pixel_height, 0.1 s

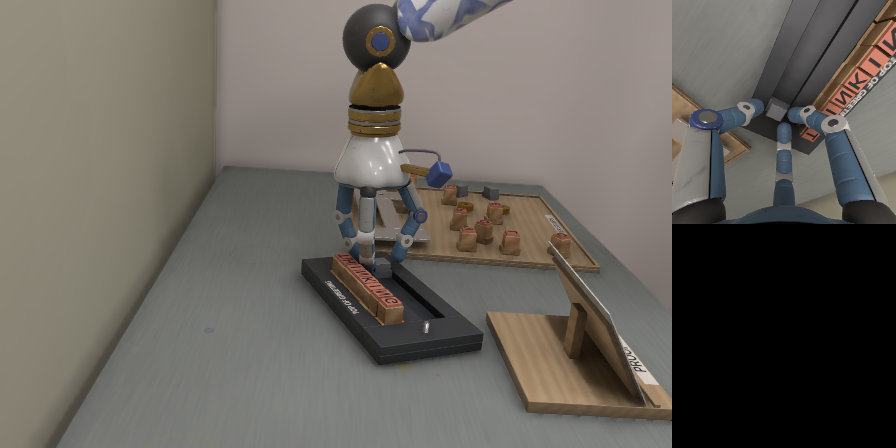R 62 306 796, 6 100 0, -94 5 -34, 25, tips 0 -34 146, 12 7 147, -11 7 147. Base. Camera 347, 2 32 95, 100 -6 0

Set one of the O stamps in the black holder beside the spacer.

R371244053500500500500t500499500i500500500m500500500 B500500500
